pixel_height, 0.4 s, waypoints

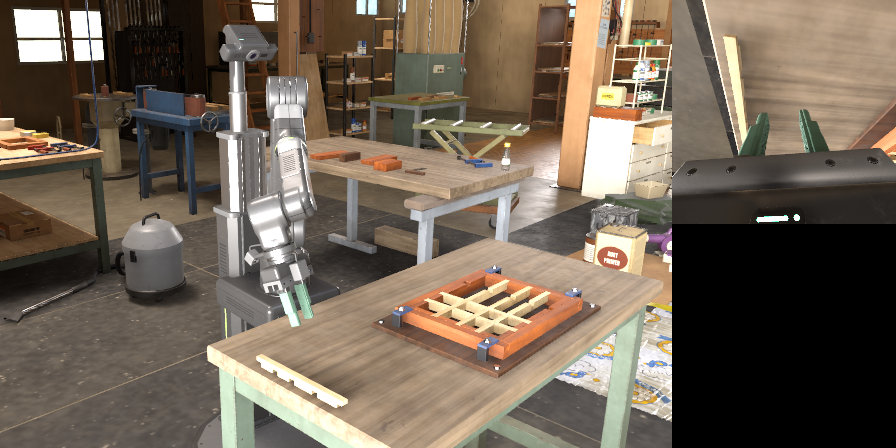R -67 567 1252, 31 93 -19, 53 0 85, 36. Base. Camera 670, 0 28 96, 100 -1 0

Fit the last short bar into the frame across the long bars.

R268325099500524500500 B500500500
